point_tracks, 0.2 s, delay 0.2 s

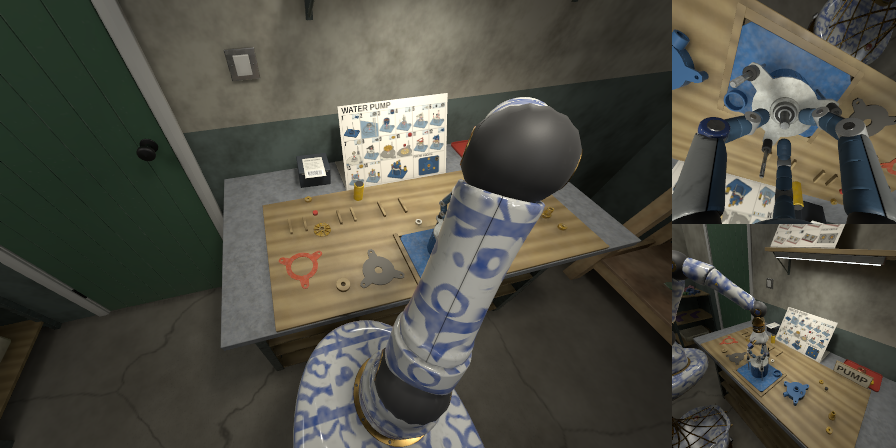R 330 0 729, 1 64 77, -99 13 -9, 39, tips 0 -27 147, 24 14 147, -24 14 146. Base. Camera 705, 0 -64 -77
0: (471.7, 191.4, 0.637)
1: (464.9, 221.8, 0.732)
2: (444.6, 224.5, 0.727)
3: (0.000, -0.027, 0.147)
4: (0.024, 0.014, 0.147)
5: (-0.024, 0.014, 0.146)
base: (0.000, 0.000, 0.000)

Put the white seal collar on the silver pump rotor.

0: (472.3, 170.5, 0.616)
1: (466.3, 208.8, 0.702)
2: (443.5, 203.1, 0.716)
3: (0.000, -0.028, 0.147)
5: (-0.024, 0.014, 0.147)
